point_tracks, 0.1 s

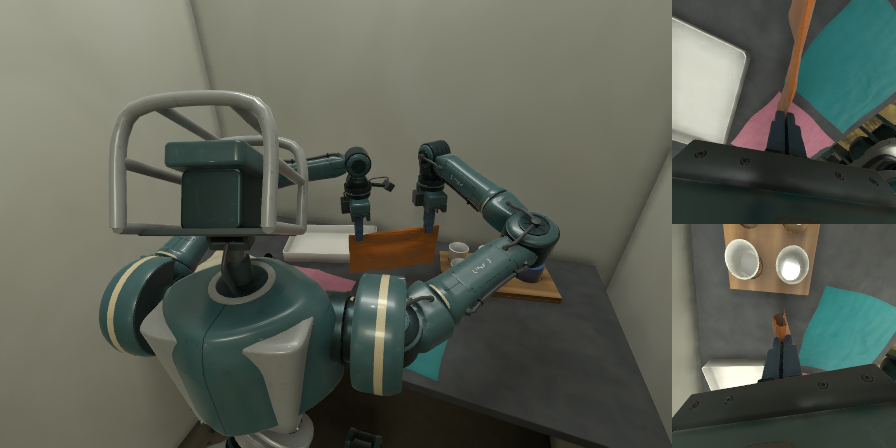R 255 11 889, 7 87 48, 8 48 -88, 2. L 63 31 878, 6 87 49, 6 49 -87, 2. Base. Camera 635, -6 -87 -49
0: (430.4, 186.7, 0.831)
1: (425.8, 225.0, 0.898)
2: (428.4, 228.9, 0.879)
10: (357.1, 194.2, 0.819)
11: (358.5, 236.4, 0.869)
12: (357.5, 232.3, 0.888)
base: (0.000, 0.000, 0.000)

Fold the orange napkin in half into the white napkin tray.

0: (429.6, 186.4, 0.833)
1: (425.2, 224.8, 0.900)
2: (427.6, 228.4, 0.882)
10: (356.5, 194.0, 0.820)
11: (357.8, 235.9, 0.871)
12: (356.9, 232.1, 0.889)
